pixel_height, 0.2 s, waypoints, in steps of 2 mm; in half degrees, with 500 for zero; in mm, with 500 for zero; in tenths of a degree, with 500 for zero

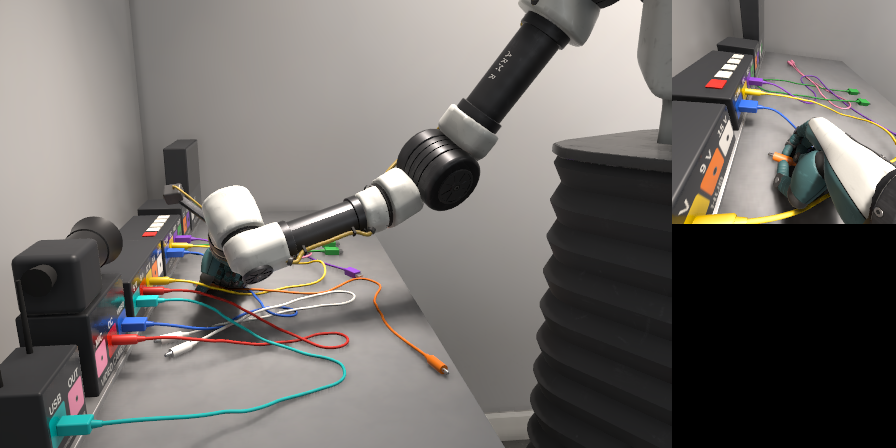R -223 356 866, -46 88 11, 24 0 97, 0, tips 18 36 106, 19 56 108, 7 44 69, -10 40 62, -21 40 56. Base. Camera 1132, 0 26 96, 100 0 0

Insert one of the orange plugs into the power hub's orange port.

R206289390500500500500t505530476i508471474m500500497r500500497l500500498 B500499500
